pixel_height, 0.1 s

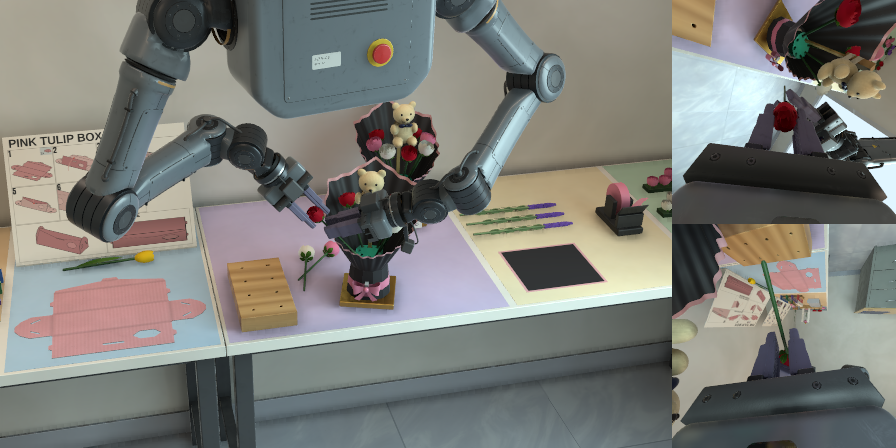R 1 987 1702, -92 37 15, -7 23 -97, 18. L -32 953 1692, 62 78 14, 69 -61 39, 29. Base. Camera 1227, 0 50 87, 100 -1 0

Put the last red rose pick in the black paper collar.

R335224246501499499500 L315213275500500500497 B500500500
